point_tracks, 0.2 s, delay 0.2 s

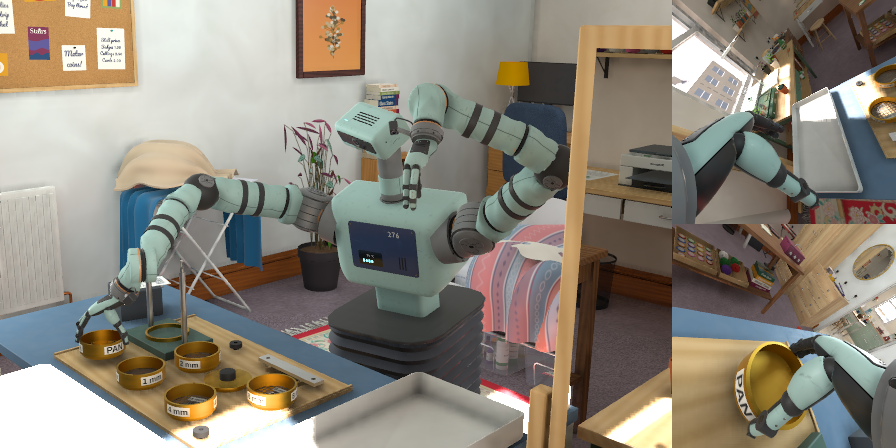R -523 261 1813, -1 97 24, -99 -4 13, 81, tips 13 -14 101, 18 94 101, 3 93 104. L 150 -49 1568, 0 97 24, 28 -23 93, 81, tips 13 10 103, 18 -89 104, 3 -90 105. Base. Camera 1557, 1 -97 -24
0: (98.0, 288.4, 1.784)
1: (123.0, 340.6, 1.806)
2: (80.1, 338.2, 1.819)
3: (0.013, -0.014, 0.101)
4: (0.018, 0.094, 0.101)
5: (0.003, 0.093, 0.104)
10: (414.0, 135.8, 1.539)
11: (417.4, 192.5, 1.615)
12: (407.5, 202.9, 1.521)
13: (0.013, 0.010, 0.103)
14: (0.018, -0.089, 0.104)
15: (0.003, -0.090, 0.105)
base: (0.000, 0.000, 0.000)

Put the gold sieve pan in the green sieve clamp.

0: (104.6, 254.2, 1.777)
1: (130.0, 306.4, 1.805)
2: (85.1, 305.6, 1.806)
3: (0.013, -0.001, 0.104)
4: (0.018, 0.084, 0.104)
5: (0.004, 0.084, 0.105)
10: (414.5, 135.6, 1.540)
11: (417.8, 192.2, 1.616)
12: (407.9, 202.6, 1.522)
